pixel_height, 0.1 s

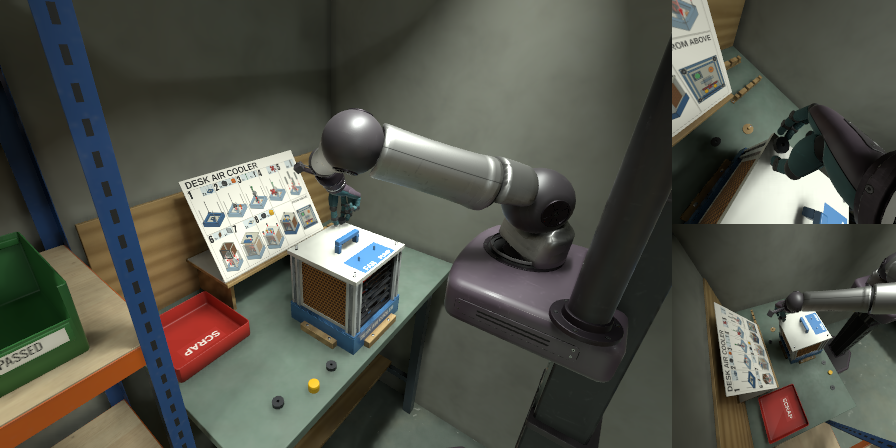R 18 482 977, 0 100 -3, 53 2 85, 35, tips 15 22 124, 23 72 125, 6 72 125, -10 40 66, -21 39 60. Base. Camera 735, 0 46 89, 100 -1 0

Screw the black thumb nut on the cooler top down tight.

R340218254503457500499t500500500i500500500m500500500r499500500l500500500 B500500500
